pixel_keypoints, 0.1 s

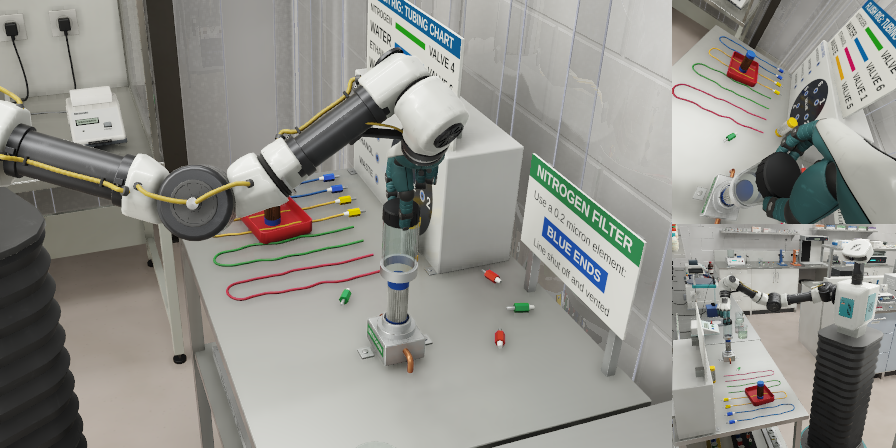R 97 -20 1236, 0 86 51, -8 -51 86, 46, tips 15 17 124, 24 77 125, 6 77 125, -10 43 56, -22 42 51. Base. Camera 865, 0 -86 -51

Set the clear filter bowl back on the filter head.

R568392511567514516561488505t503536489i498481496m500482495r500500500l501499501 B500500500
